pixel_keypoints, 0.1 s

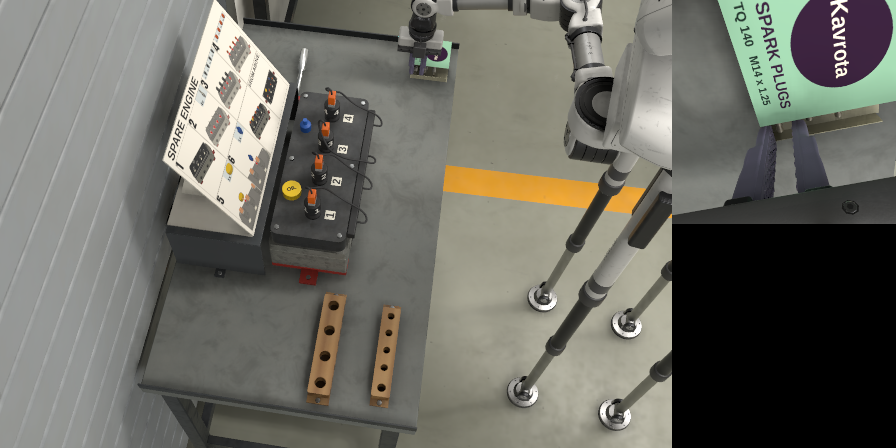R 213 -409 2116, -2 59 81, 99 12 -7, 15. Base. Camera 1681, 0 -48 -87

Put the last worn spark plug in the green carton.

R584215500570267500587269500 B500500500
